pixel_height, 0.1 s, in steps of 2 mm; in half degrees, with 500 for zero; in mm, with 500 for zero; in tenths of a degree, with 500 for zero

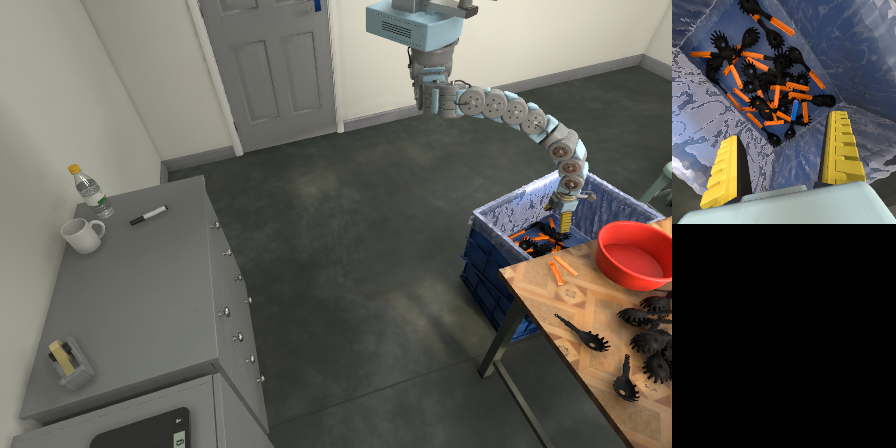R 776 1100 1006, 7 100 1, 8 0 -100, 92. Base. Camera 1741, -5 72 69, 100 7 0

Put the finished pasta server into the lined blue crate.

done
